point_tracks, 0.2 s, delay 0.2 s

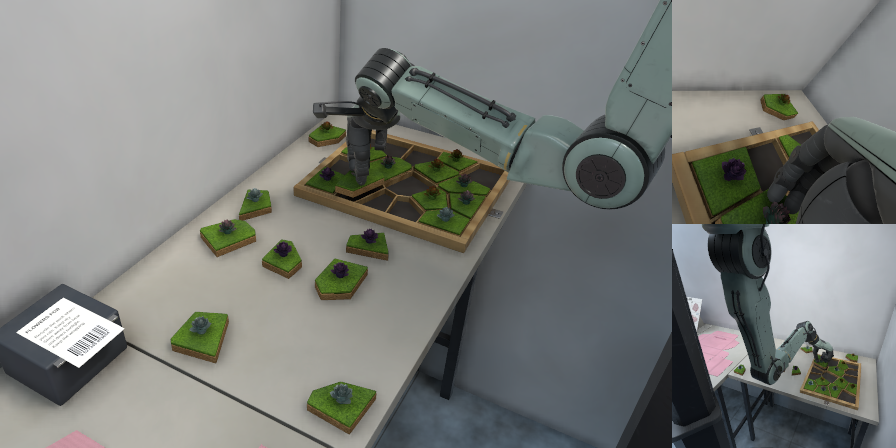R 46 -105 1161, -1 81 59, -3 -59 80, 27, tips 20 30 149, 31 76 150, 8 76 149, -13 51 70. Base. Camera 671, 2 -80 -59
0: (362.1, 108.4, 1.090)
1: (360.3, 173.6, 1.142)
2: (358.7, 160.7, 1.180)
3: (0.020, 0.030, 0.149)
4: (0.031, 0.076, 0.150)
5: (0.008, 0.076, 0.149)
6: (-0.013, 0.051, 0.070)
base: (0.000, 0.000, 0.000)

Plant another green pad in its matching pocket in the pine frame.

0: (361.9, 110.6, 1.096)
1: (359.9, 173.3, 1.154)
2: (358.8, 164.4, 1.180)
3: (0.021, 0.036, 0.147)
4: (0.030, 0.071, 0.149)
5: (0.008, 0.075, 0.149)
6: (-0.013, 0.050, 0.070)
